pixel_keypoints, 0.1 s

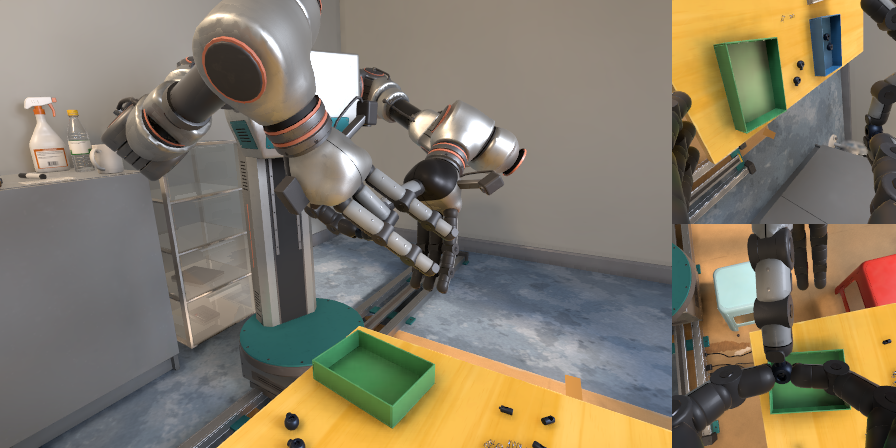R 33 15 433, 42 66 62, 73 16 -67, 9, tips 0 -15 128, 23 101 131, 0 11 129, -23 101 131. L 91 36 481, -46 79 -40, -61 -61 -51, 126, tips 0 76 145, 23 -74 147, 0 -74 147, -23 -74 147. Camera 308, -4 -96 -26

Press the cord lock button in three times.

R481404500520515493533520507t500509495i500502498m500485491r500502498 L595444490532496488589589490
